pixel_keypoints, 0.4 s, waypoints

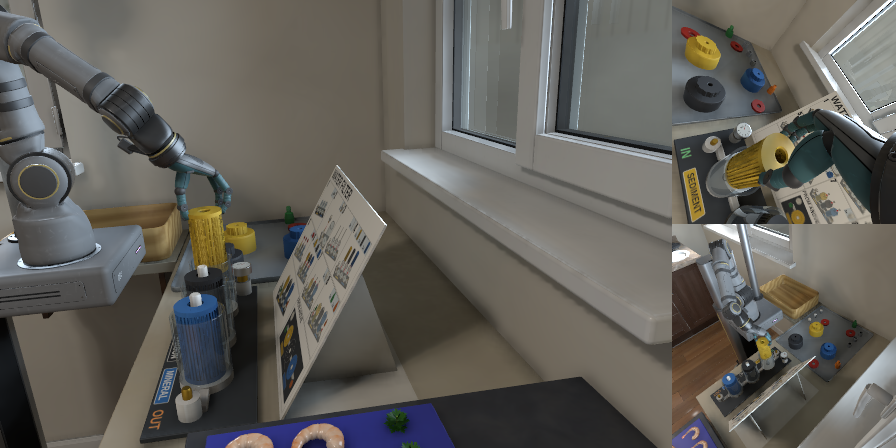R -240 -25 910, 5 95 30, 78 -23 58, 52, tips 13 6 105, 18 70 105, 3 71 105. Base. Camera 449, -5 -95 -29

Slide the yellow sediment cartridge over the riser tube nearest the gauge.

R363435523358536527386525517t502528495i499481497m501489498
